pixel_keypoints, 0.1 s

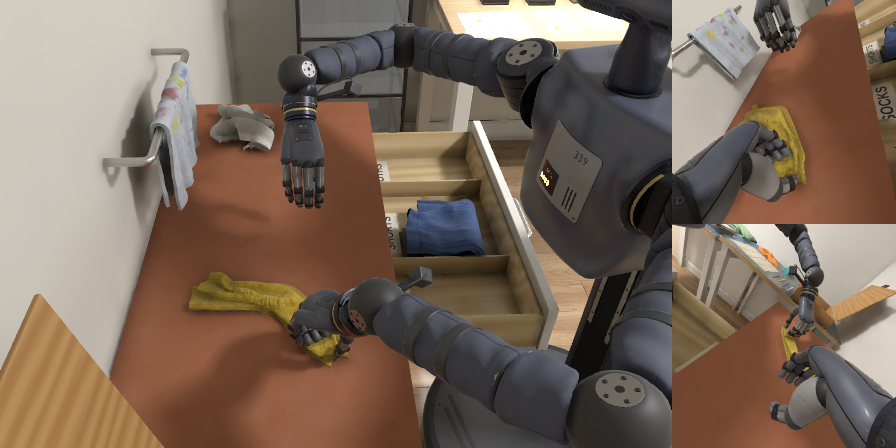R -42 -54 1186, 1 86 51, 12 51 -85, 36, tips 15 21 124, 21 72 125, 4 72 125, -12 73 121, -28 75 109. L -9 185 1007, -4 74 68, 62 55 -56, 27, tips 15 -26 125, 21 -68 125, 4 -68 125, -12 -68 121, -28 -71 109. Base. Camera 1550, 0 -77 -63

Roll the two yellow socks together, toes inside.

R475365500t500500500i500500500m500501500r500499500l500500500 L496599501503690500483659502t500501500m500500500r500500500l500500500
